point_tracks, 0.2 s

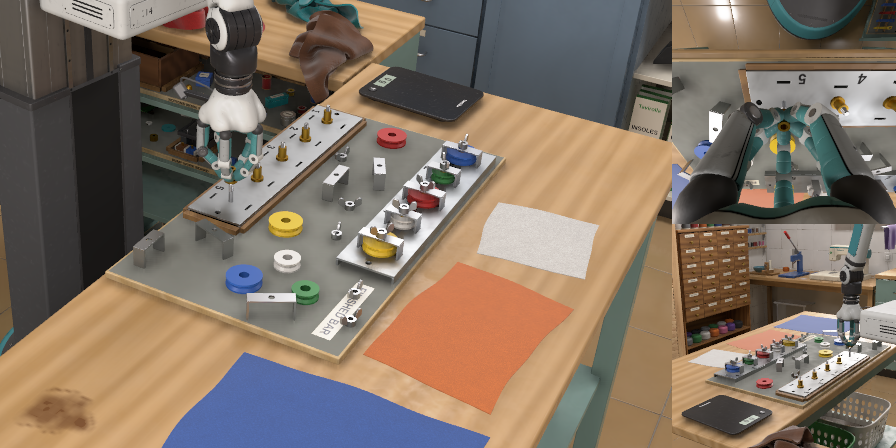R -172 -88 1839, -7 84 53, 99 -3 17, 9, tips 0 -13 146, 12 -4 146, 7 10 146, -8 10 146, -12 -4 146. Camera 997, 7 -85 -53
0: (231.7, 103.4, 1.775)
1: (221.4, 169.4, 1.837)
2: (239.2, 169.0, 1.842)
3: (0.000, -0.013, 0.146)
4: (0.012, -0.004, 0.146)
5: (0.007, 0.010, 0.146)
6: (-0.008, 0.010, 0.146)
7: (-0.012, -0.004, 0.146)

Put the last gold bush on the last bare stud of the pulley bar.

0: (231.7, 105.2, 1.777)
1: (224.3, 171.0, 1.839)
2: (236.5, 170.8, 1.843)
3: (0.000, -0.004, 0.140)
4: (-0.001, 0.002, 0.138)
5: (-0.001, -0.002, 0.137)
6: (0.000, -0.002, 0.138)
7: (0.001, -0.002, 0.138)
